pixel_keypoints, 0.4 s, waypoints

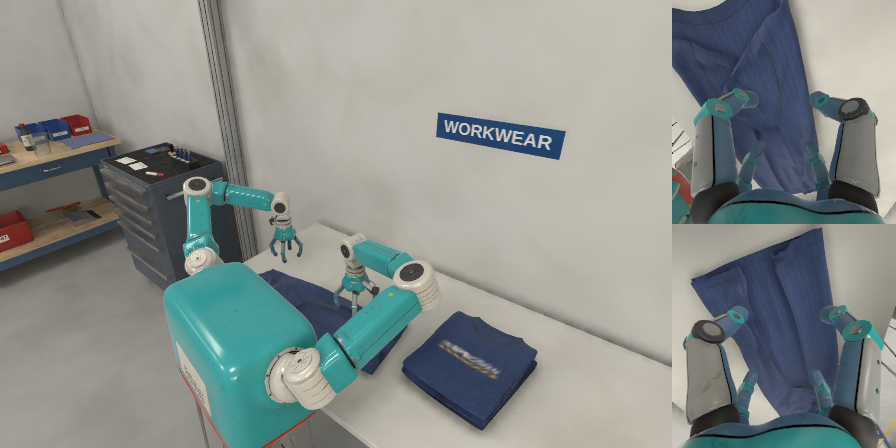R 64 254 1304, 4 87 49, -99 -2 12, 100, tips 0 -56 124, 57 0 123, 0 57 123, -56 0 123. L -187 114 1580, 4 88 48, 10 -48 87, 74, tips 0 44 123, 44 0 123, 0 -43 123, -43 0 123. Base. Camera 1014, -4 -88 -48

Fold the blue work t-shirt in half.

R519572500540619500499617501t500500500i501500501m500500500r500500501 L447502501454532504448554498t500500499i500500500m500500500r499500500 B498506429
